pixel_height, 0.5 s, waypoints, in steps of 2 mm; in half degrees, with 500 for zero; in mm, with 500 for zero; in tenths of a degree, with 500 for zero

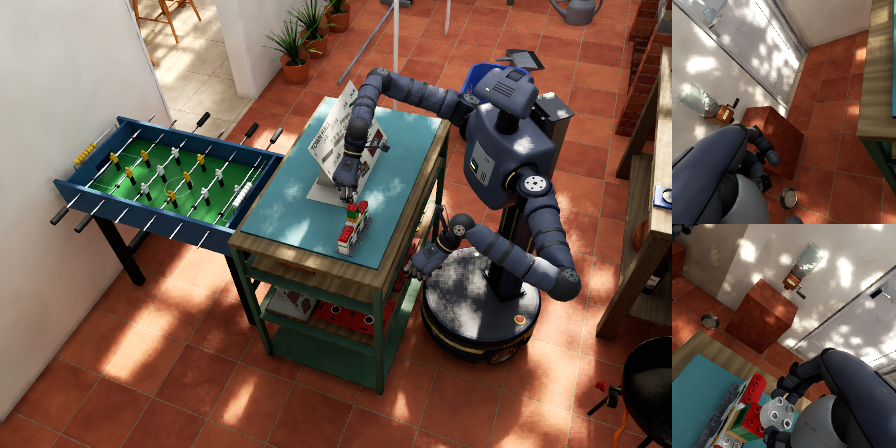R -42 1338 1272, 0 100 1, -43 1 -90, 25, tips 15 26 124, 24 66 126, 7 66 125, -10 43 56, -22 42 51. L 164 1395 982, 0 100 0, 94 0 33, 35, tips 15 -12 111, 15 -81 112, 6 -43 74, -10 -40 66, -21 -39 59. Base. Camera 2437, -5 76 65, 100 7 0

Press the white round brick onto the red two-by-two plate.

R351200537499500500485t501515496i499491498m500493498r500500500l500500500 L421273521500500500501t500500500i500500500m500500499r500500499l500500500 B500500500
